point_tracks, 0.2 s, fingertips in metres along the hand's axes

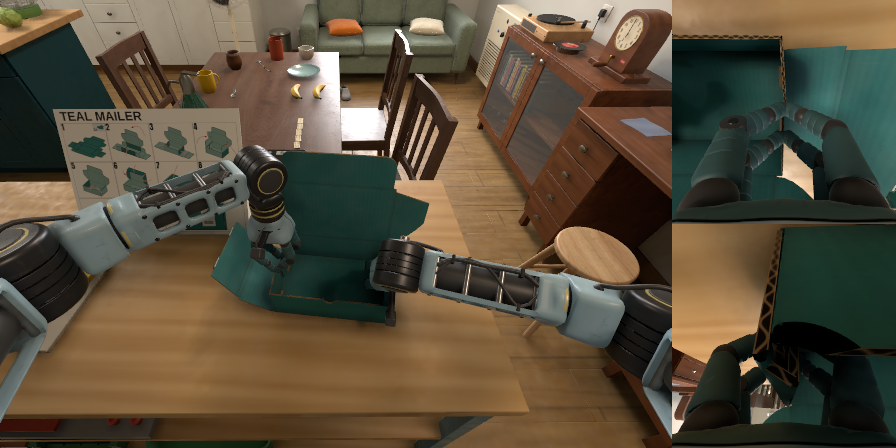R 115 117 661, 11 25 96, -99 -7 13, 10, tips 19 -10 128, 19 17 128, -19 16 128, -19 -10 130. L -120 76 641, 0 72 69, -99 -8 9, 0, tips 17 6 130, 19 -3 129, -19 -6 129, -19 4 130. Base. Head 0 47. Camera 594, 0 -68 -73
0: (392.6, 271.7, 0.546)
1: (395.5, 277.8, 0.659)
2: (381.3, 276.5, 0.663)
3 thumb: (0.019, -0.010, 0.128)
4 index: (0.019, 0.017, 0.128)
5 middle: (-0.019, 0.016, 0.128)
6 ring: (-0.019, -0.010, 0.130)
10: (268.7, 217.2, 0.558)
11: (272.6, 259.1, 0.642)
12: (282.0, 260.0, 0.640)
13 thumb: (0.017, 0.006, 0.130)
14 index: (0.019, -0.003, 0.129)
15 middle: (-0.019, -0.006, 0.129)
16 ring: (-0.019, 0.004, 0.130)
base: (0.000, 0.000, 0.000)
head: (0.002, 0.819)

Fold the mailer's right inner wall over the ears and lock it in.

0: (391.4, 272.4, 0.548)
1: (404.9, 278.4, 0.657)
2: (376.9, 276.0, 0.668)
3 thumb: (0.019, -0.025, 0.131)
4 index: (0.019, 0.033, 0.131)
5 middle: (-0.019, 0.029, 0.130)
6 ring: (-0.019, -0.026, 0.131)
10: (269.6, 222.2, 0.569)
11: (273.0, 263.3, 0.652)
12: (282.2, 264.2, 0.650)
13 thumb: (0.019, 0.003, 0.129)
14 index: (0.019, 0.002, 0.127)
15 middle: (-0.019, 0.000, 0.127)
16 ring: (-0.019, -0.002, 0.128)
